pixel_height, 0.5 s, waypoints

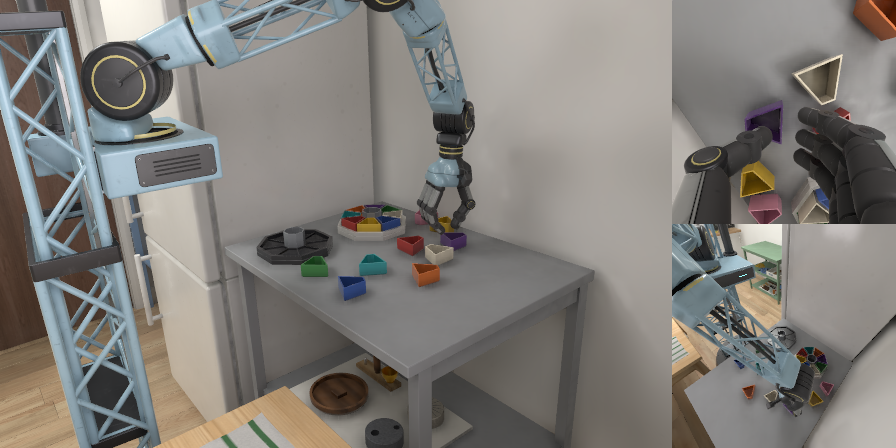R 261 503 1358, -6 100 -1, -97 -6 -23, 29, tips 0 -27 176, 30 25 178, 0 25 178, -30 25 178. Camera 579, -2 34 94, 100 6 0

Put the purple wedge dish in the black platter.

R445222072500500499501t500500500i500499500m500500500r500500500
